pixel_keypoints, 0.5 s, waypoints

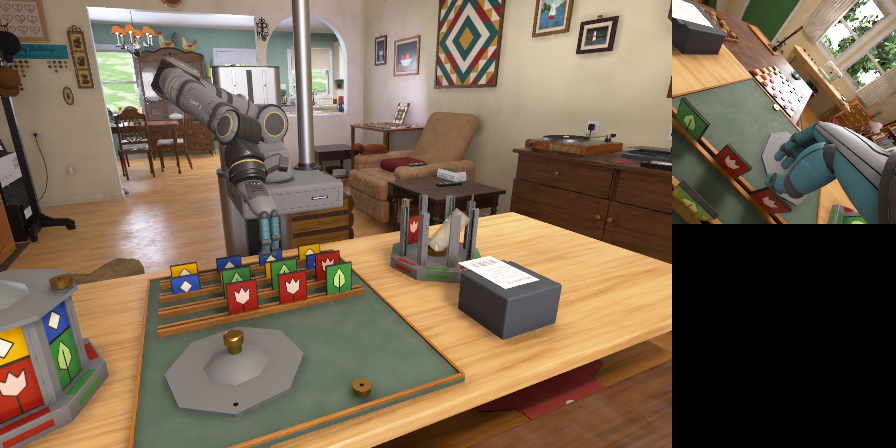R -117 40 678, 2 95 31, 39 28 -88, 17, tips 13 24 104, 18 54 105, 3 54 105. Base. Camera 381, -2 -95 -32

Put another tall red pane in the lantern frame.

R396461482402557487405572479t500500500i500500500m500500500 B500500500
